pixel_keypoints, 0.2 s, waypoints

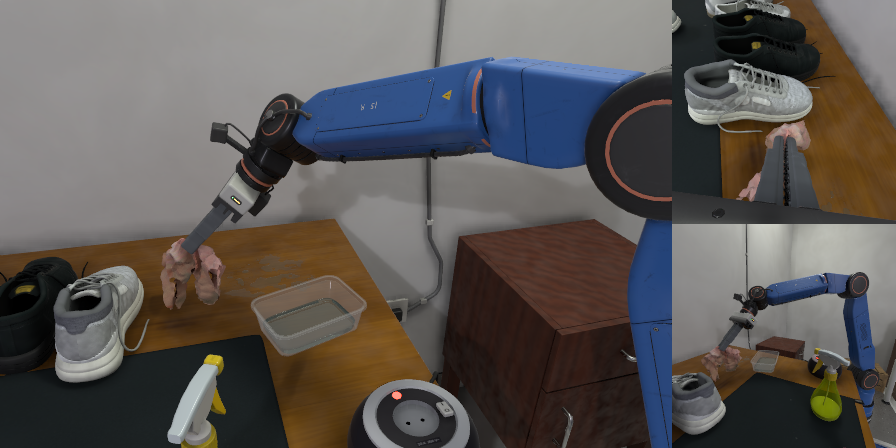R -245 32 869, -68 64 37, 7 -45 89, 3. Camera 562, 1 -89 -45

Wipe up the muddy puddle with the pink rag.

R390477507345550503352538508
